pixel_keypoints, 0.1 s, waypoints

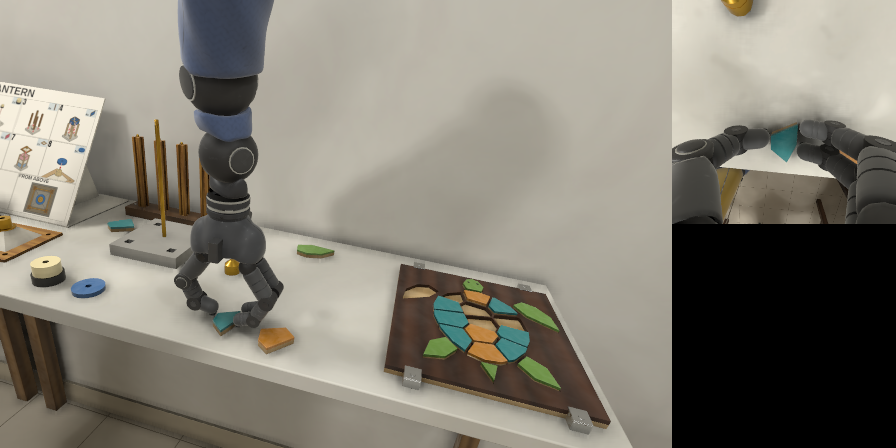R -174 146 619, -12 91 40, 98 18 -11, 33, tips 0 -28 159, 15 27 160, -15 27 160. Base. Camera 409, 11 -91 -39

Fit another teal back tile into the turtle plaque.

R392535501379629499404637501t500504500i500493500m500493500 B500500500
